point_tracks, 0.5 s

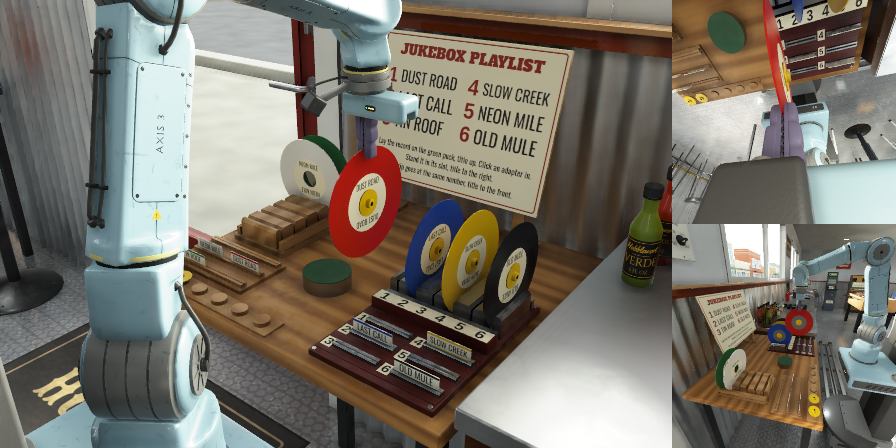R 45 -111 997, 3 90 43, 75 26 -61, 1. Base. Camera 647, -3 -90 -44
0: (364.6, 65.5, 0.945)
1: (360.3, 146.2, 1.003)
2: (371.4, 148.9, 0.990)
base: (0.000, 0.000, 0.000)

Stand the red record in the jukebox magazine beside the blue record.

0: (406.0, 83.9, 1.030)
1: (400.0, 157.3, 1.088)
2: (410.4, 159.9, 1.076)
